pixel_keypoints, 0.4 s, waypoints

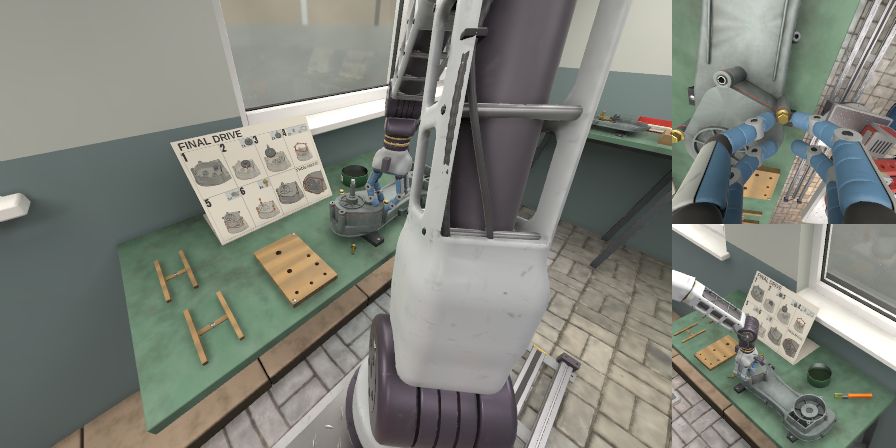R 135 -63 641, -5 81 58, 83 36 -43, 17, tips 19 -17 147, 18 16 147, -18 16 146, -18 -16 146. Base. Head -39 40. Camera 490, 0 -77 -64

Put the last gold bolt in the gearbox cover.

R556402500540461503554469497t500500500i500501500m500501500r500499500 B500500500
